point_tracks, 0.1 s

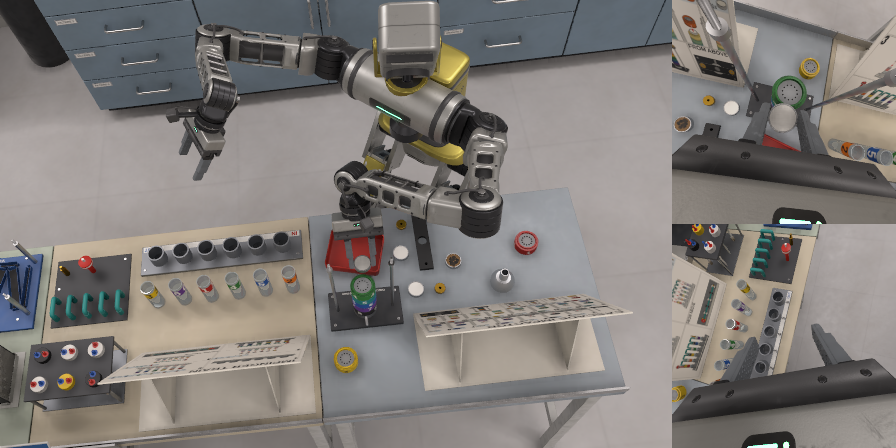R -340 -144 1627, -43 66 62, -49 -75 45, 74. L 60 85 1591, 13 89 44, -99 13 3, 38. Base. Camera 1625, -8 -48 -88
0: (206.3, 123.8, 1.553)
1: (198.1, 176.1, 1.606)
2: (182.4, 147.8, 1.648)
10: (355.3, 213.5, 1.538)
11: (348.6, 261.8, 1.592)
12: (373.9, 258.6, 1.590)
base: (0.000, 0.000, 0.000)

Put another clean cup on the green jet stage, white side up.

0: (206.3, 123.7, 1.553)
1: (198.1, 176.1, 1.606)
2: (182.4, 147.7, 1.648)
10: (355.5, 218.1, 1.532)
11: (356.6, 265.6, 1.585)
12: (365.8, 264.5, 1.584)
